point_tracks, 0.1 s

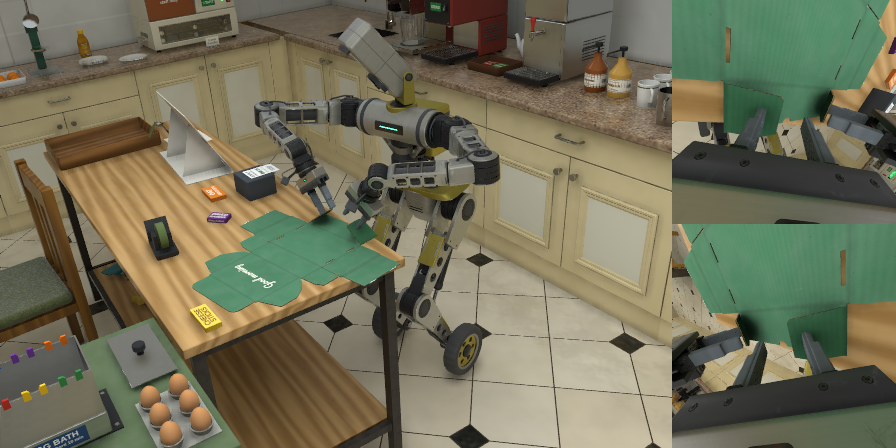R -30 -53 2079, 47 88 0, -52 28 81, 50. L 52 -17 2001, -33 56 76, -61 -74 28, 50. Base. Camera 1781, -8 -88 -46
0: (307.8, 172.9, 2.079)
1: (331.2, 203.0, 2.051)
2: (320.0, 209.6, 2.107)
10: (366.2, 194.2, 1.909)
11: (344.8, 209.0, 2.011)
12: (359.1, 225.9, 1.992)
base: (0.000, 0.000, 0.000)

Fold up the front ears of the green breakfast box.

0: (311.4, 178.0, 2.077)
1: (334.8, 208.2, 2.047)
2: (323.6, 214.7, 2.104)
10: (363.2, 197.3, 1.925)
11: (342.1, 211.8, 2.026)
12: (356.2, 228.6, 2.007)
